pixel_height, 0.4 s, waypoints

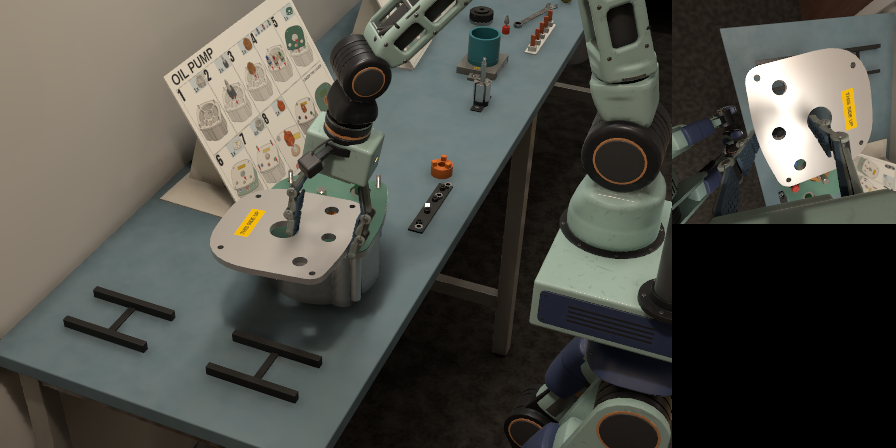R -27 900 1217, -18 98 6, -93 -19 33, 82. Base. Camera 1101, -1 59 81, 100 1 0

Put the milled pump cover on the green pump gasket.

R354170224501491502489 B500500500
